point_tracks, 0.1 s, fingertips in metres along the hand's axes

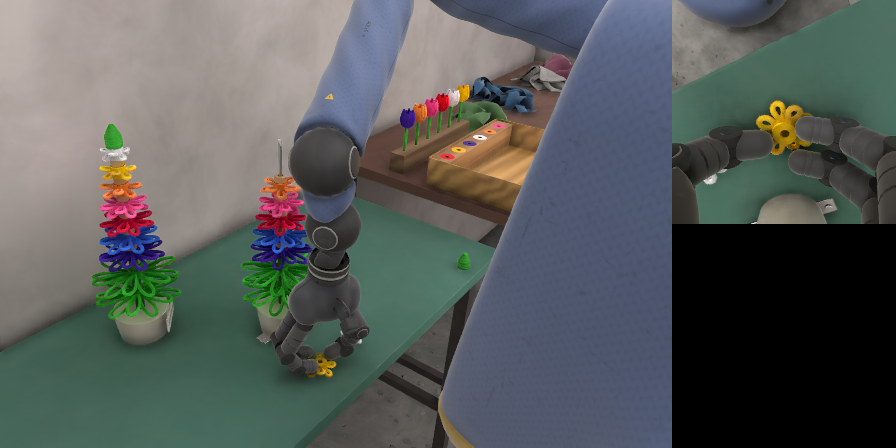R -28 220 955, -9 83 55, -91 15 -39, 14, tips 0 -20 158, 15 18 160, -15 15 159. Camera 674, 3 -87 -49
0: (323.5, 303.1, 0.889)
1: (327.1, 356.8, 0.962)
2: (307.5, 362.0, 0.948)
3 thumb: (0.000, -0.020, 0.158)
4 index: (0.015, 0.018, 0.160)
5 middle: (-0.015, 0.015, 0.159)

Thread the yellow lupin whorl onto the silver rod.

0: (323.5, 298.3, 0.885)
1: (325.8, 353.0, 0.956)
2: (308.9, 357.4, 0.945)
3 thumb: (0.000, -0.018, 0.157)
4 index: (0.015, 0.014, 0.159)
